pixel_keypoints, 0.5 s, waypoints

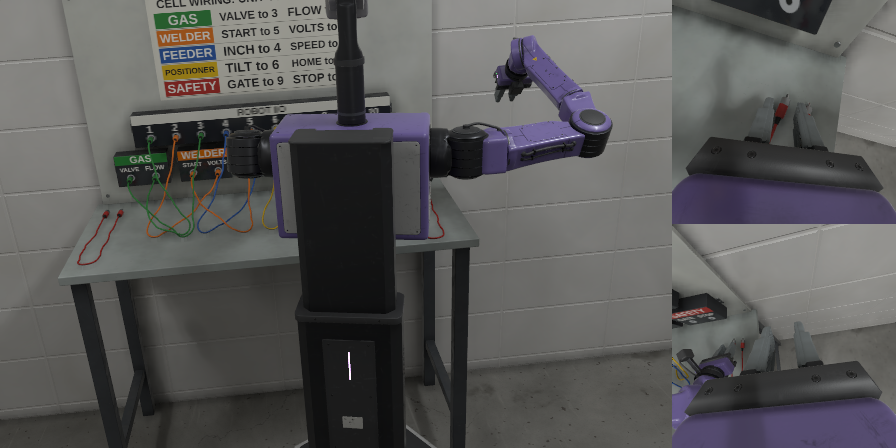R 480 -365 2032, -4 36 93, 99 -9 7, 30. L 244 -129 2168, -11 37 92, 98 -13 17, 30. Base. Camera 1628, -6 -91 -41

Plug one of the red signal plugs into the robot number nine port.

R678272500 L585420512584444511569447512 B500500500
